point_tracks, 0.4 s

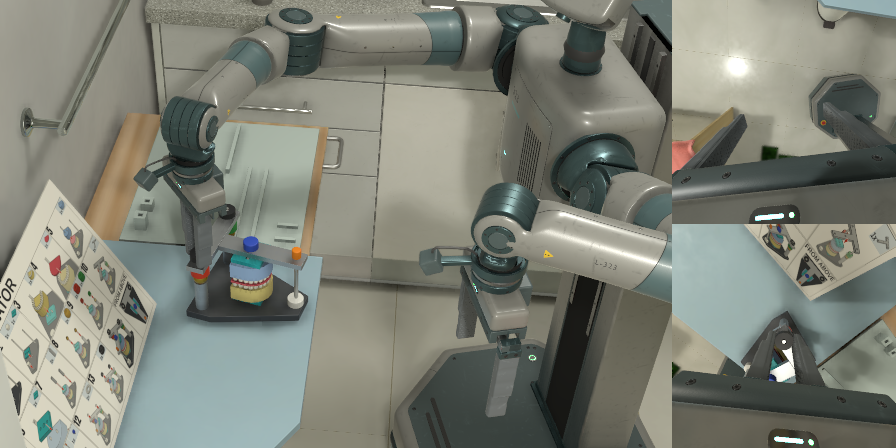R -225 47 1744, -3 76 65, -54 -56 63, 28. L 193 191 1422, -3 76 65, -19 -65 74, 128. Base. Camera 1319, 3 -76 -65
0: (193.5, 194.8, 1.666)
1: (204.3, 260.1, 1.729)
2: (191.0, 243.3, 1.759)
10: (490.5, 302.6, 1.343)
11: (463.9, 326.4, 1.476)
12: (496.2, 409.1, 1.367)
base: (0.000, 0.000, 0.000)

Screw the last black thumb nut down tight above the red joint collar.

0: (193.3, 194.9, 1.666)
1: (194.2, 255.2, 1.738)
2: (200.8, 248.0, 1.752)
10: (490.7, 302.5, 1.343)
11: (464.0, 326.4, 1.476)
12: (496.3, 409.0, 1.367)
